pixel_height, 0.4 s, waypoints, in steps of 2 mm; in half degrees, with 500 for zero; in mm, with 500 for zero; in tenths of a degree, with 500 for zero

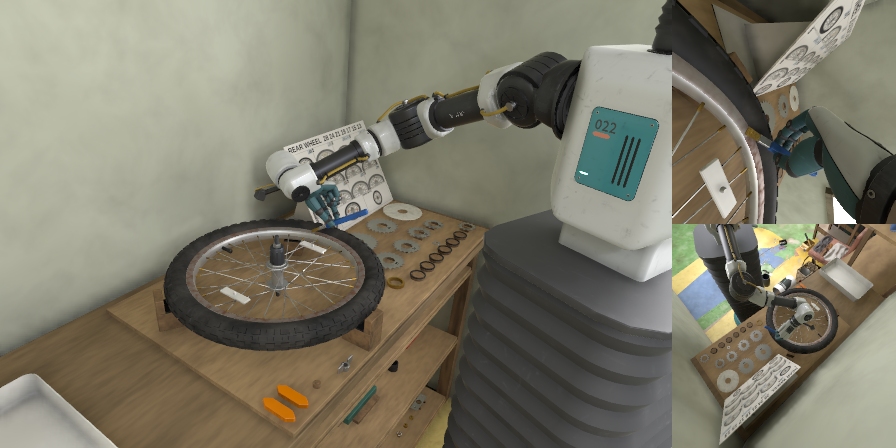R 13 557 1124, 56 82 -11, 20 0 98, 8, tips 15 33 124, 24 56 125, 6 57 125, -10 42 56, -22 42 51. Base. Camera 1477, 2 45 89, 100 -4 0

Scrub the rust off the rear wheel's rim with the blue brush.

R338217467500512499492t504524491i497487495m500490495r500500500l501499501 B500500500
